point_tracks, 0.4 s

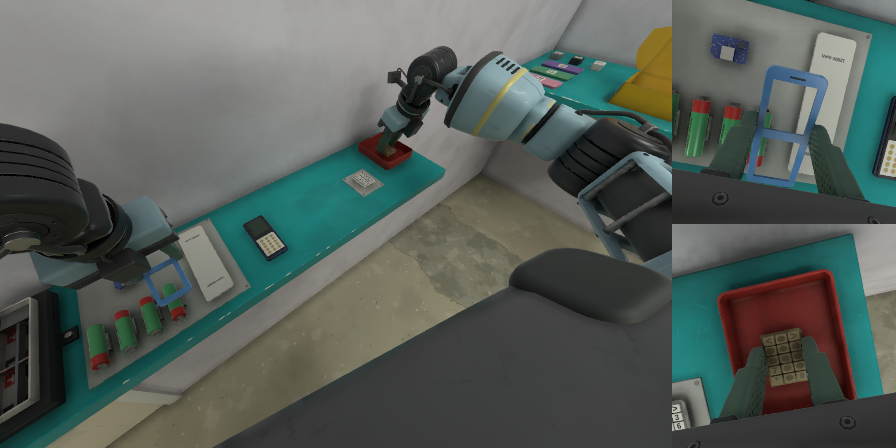R 137 -216 644, -22 36 91, 78 -50 39, 31. L -272 58 359, -19 39 90, 79 -49 38, 46. Camera 403, 0 -63 -78
0: (407.7, 107.8, 0.536)
1: (379.0, 146.7, 0.635)
2: (392.1, 139.8, 0.654)
10: (97.2, 233.3, 0.250)
11: (176.8, 249.7, 0.371)
12: (130.0, 273.9, 0.346)

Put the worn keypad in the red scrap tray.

0: (406.0, 115.0, 0.549)
1: (378.9, 151.5, 0.649)
2: (390.1, 145.5, 0.666)
10: (97.3, 233.2, 0.251)
11: (173.9, 251.2, 0.369)
12: (133.4, 272.1, 0.348)
